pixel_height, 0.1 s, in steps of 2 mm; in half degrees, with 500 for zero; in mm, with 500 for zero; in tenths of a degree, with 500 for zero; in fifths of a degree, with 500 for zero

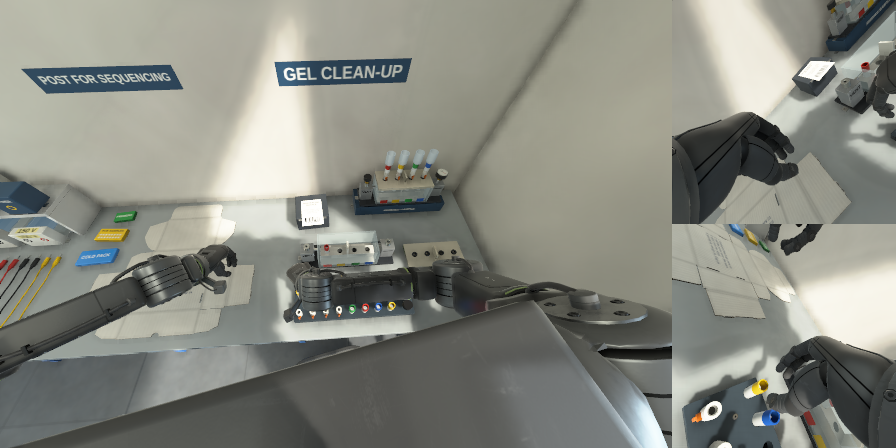R -105 644 216, 1 100 1, -61 0 79, 28, tips 12 19 104, 20 60 105, 6 59 105, -8 34 55, -18 34 48. L -277 551 230, 0 100 0, -6 0 -100, 12, tips 12 -27 105, 20 -52 105, 6 -51 105, -8 -34 55, -18 -33 50. Base. Head -14 56. Camera 1531, 0 83 56, 100 0 0

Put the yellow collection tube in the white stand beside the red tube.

R297289441500497500499t500500500i500500500r500500500l500500501 L229267490500500500501t500500500i500499500m500499500r500500499l500500500
